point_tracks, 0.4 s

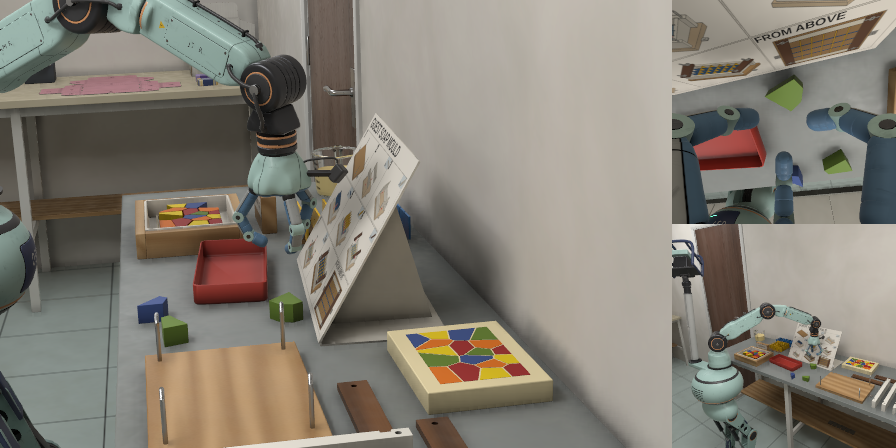R -80 32 1685, 4 94 35, -60 30 -74, 48, tips 0 -34 137, 27 16 135, -27 16 134. Base. Camera 586, -3 -96 -26
0: (277.7, 168.9, 1.643)
1: (296.4, 237.0, 1.710)
2: (267.7, 251.2, 1.660)
3: (0.000, -0.034, 0.137)
4: (0.027, 0.016, 0.135)
5: (-0.027, 0.016, 0.134)
base: (0.000, 0.000, 0.000)

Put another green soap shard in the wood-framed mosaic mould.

0: (278.0, 205.0, 1.665)
1: (301.3, 275.0, 1.717)
2: (266.1, 284.8, 1.684)
3: (0.000, -0.031, 0.135)
4: (0.024, 0.014, 0.131)
5: (-0.023, 0.014, 0.131)
